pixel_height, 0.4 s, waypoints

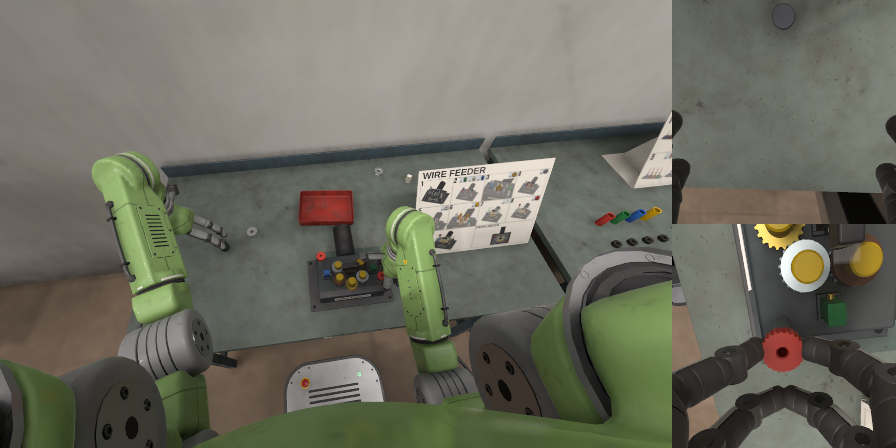R 147 703 270, 0 100 0, -4 0 100, 19, tips 18 -18 146, 18 17 145, -18 4 145, -18 -5 145. L -369 606 320, 0 100 0, 99 0 14, 126, tips 18 74 147, 18 -74 147, -18 -74 147, -18 74 147. Base. Head -8 58. Camera 830, 0 85 53, 100 0 0

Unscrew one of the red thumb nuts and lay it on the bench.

R387272126500451500485t500534479i500454469m500457462r500543464 L192242224500500500500 B500500500 E499499
